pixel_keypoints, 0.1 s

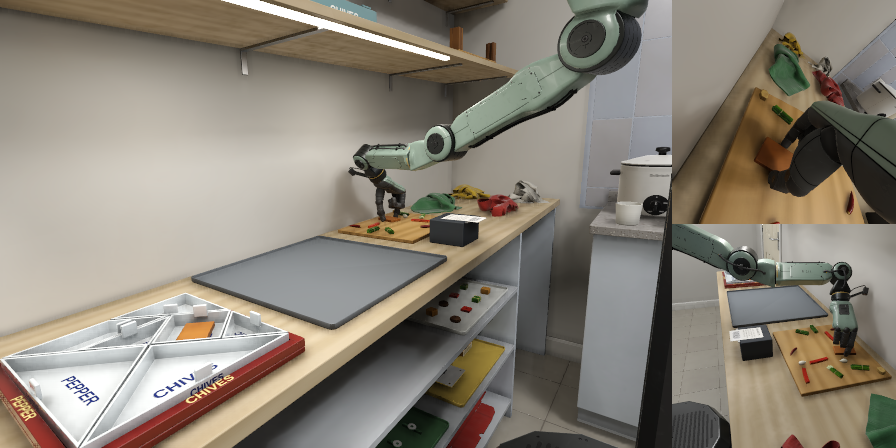R 205 -32 1524, 5 98 21, 82 -16 55, 27, tips 19 23 148, 20 86 150, 8 52 84, -13 48 74. Base. Camera 333, -4 -98 -21

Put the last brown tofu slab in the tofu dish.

R552439500550486503556485497t501505499i501494499m500500497r500501498 B500500500
